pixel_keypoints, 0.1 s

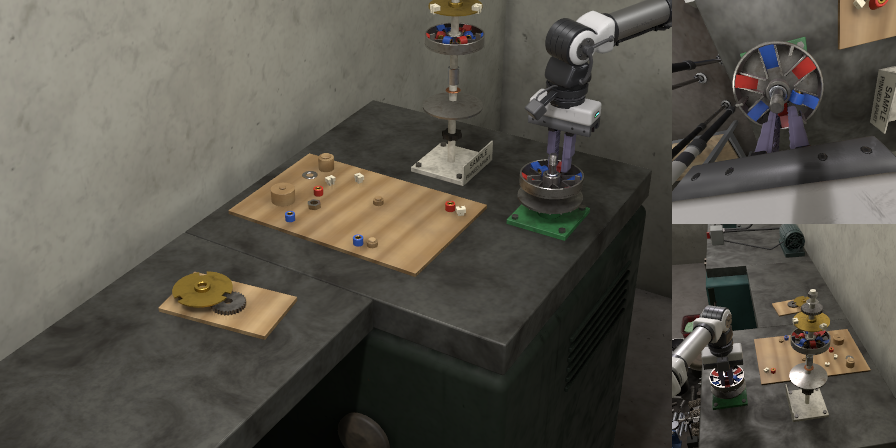R 389 -107 1863, 3 84 54, -84 -27 48, 13. Base. Camera 1856, -3 -85 -52

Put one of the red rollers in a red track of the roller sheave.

R727314500734413498708403502
